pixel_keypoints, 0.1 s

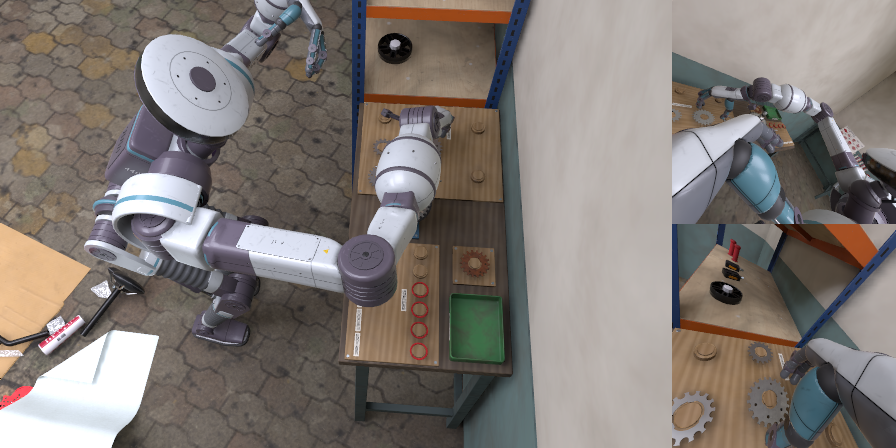R 262 -230 1791, 2 47 88, 62 -69 36, 79, tips 22 8 153, 34 108 155, 9 108 154. L -124 -422 1587, -51 85 -9, -86 -51 7, 119, tips 21 14 152, 30 -130 154, 6 -130 154. Base. Camera 2341, -2 -48 -88

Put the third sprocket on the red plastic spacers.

R596335507582390508601359506t500500500i500500500m500500500 L474187500t500500500i500500500m500500500 B500500500
